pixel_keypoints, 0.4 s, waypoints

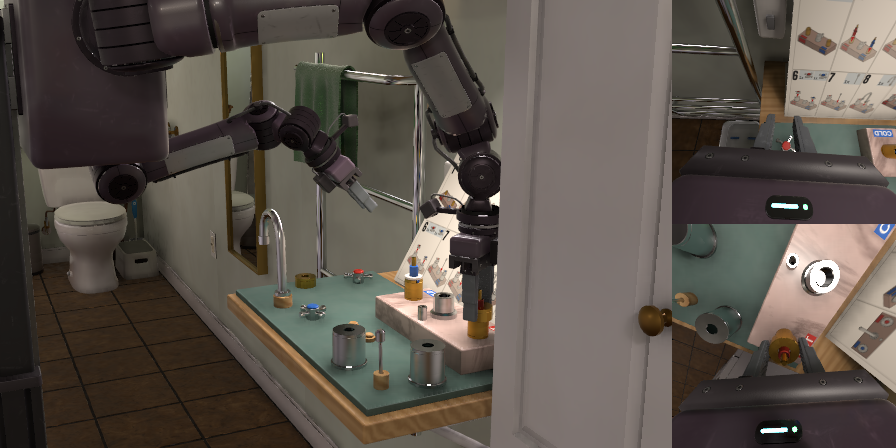R 215 128 1284, 1 97 23, 55 -20 81, 41. L 61 -41 1680, 62 67 41, 36 22 -91, 25. Base. Camera 522, -1 -97 -23

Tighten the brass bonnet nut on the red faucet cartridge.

R642510500624626517656623482 L492405500 B500500500
